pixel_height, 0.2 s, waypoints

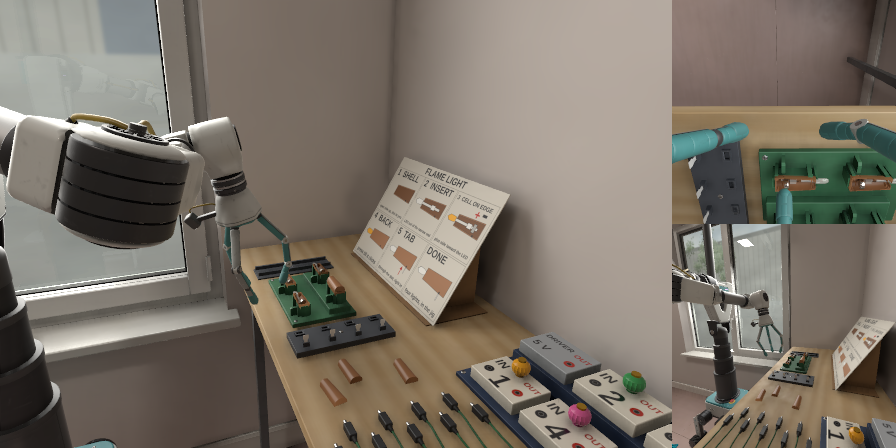R -146 403 792, 20 98 8, 15 -11 98, 73, tips 0 -43 200, 37 22 200, -36 21 200. Base. Camera 492, 0 33 95, 100 0 0

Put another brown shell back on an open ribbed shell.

R262286088500500500499t500501500i498499500m501499500 B500500500
